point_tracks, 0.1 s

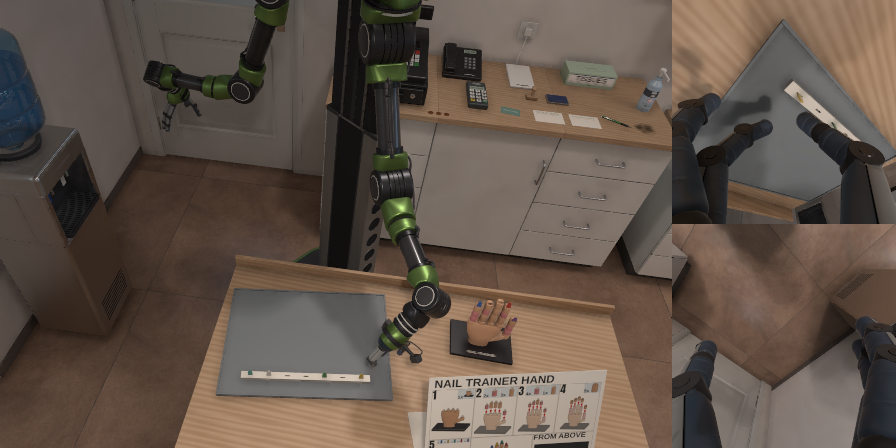R -603 -409 2061, -6 70 71, -72 46 -51, 126, tips 0 -75 146, 12 74 147, -12 74 147. L 116 353 1370, -26 66 70, -77 30 -57, 45, tips 0 21 145, 12 -66 147, -12 -18 146. Base. Camera 2182, 6 -70 -71
0: (176.9, 92.1, 1.976)
1: (197.6, 112.4, 2.098)
2: (165.1, 125.7, 2.023)
3: (0.000, -0.075, 0.146)
4: (0.012, 0.074, 0.147)
5: (-0.012, 0.074, 0.147)
10: (395.1, 334.2, 1.286)
11: (370.3, 363.4, 1.352)
12: (388.3, 352.3, 1.389)
13: (0.000, 0.021, 0.145)
14: (0.012, -0.066, 0.147)
15: (-0.012, -0.018, 0.146)
base: (0.000, 0.000, 0.000)

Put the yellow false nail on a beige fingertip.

0: (177.0, 92.1, 1.975)
1: (197.6, 112.4, 2.098)
2: (165.1, 125.7, 2.023)
10: (380.7, 344.5, 1.303)
11: (356.9, 373.4, 1.367)
12: (375.0, 362.1, 1.405)
13: (0.000, 0.020, 0.145)
14: (0.012, -0.066, 0.146)
15: (-0.012, -0.017, 0.146)
